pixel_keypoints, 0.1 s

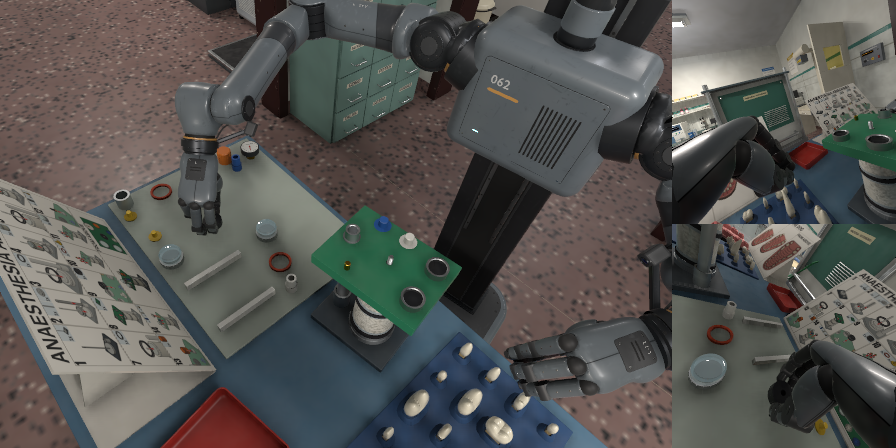R -244 -10 843, -7 63 77, -7 77 -64, 28, tips 17 24 123, 25 68 124, 6 67 124, -13 40 59. L 224 163 519, -61 37 70, 74 -5 67, 0, tips 16 -38 123, 24 -49 124, 6 -50 124, -13 -51 121. Base. Camera 723, 7 -63 -77

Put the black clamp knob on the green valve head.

R366422492378479487374497498t501515496i499493498m500491497r500500499 L788671500t500497499i500498500m500500499r499499500 B500500500
